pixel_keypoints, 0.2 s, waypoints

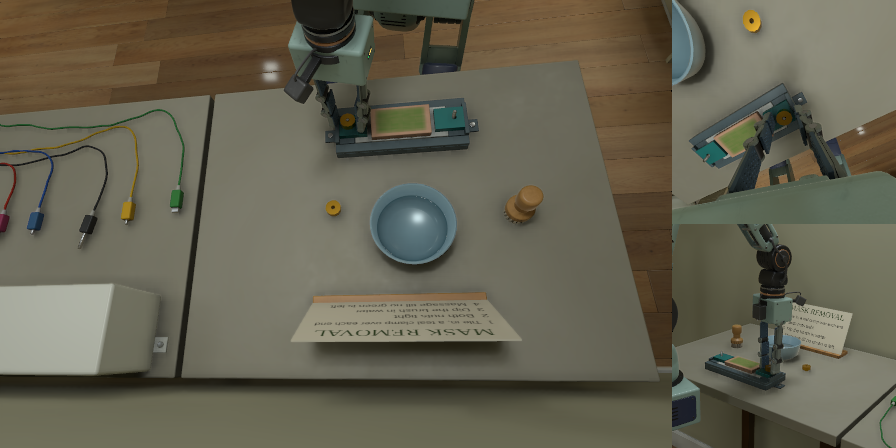R 18 -178 628, 14 31 94, -96 -21 21, 36. Base. Camera 594, -14 -32 -94

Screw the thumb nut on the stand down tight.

R500264500526333507494345493 B500500500
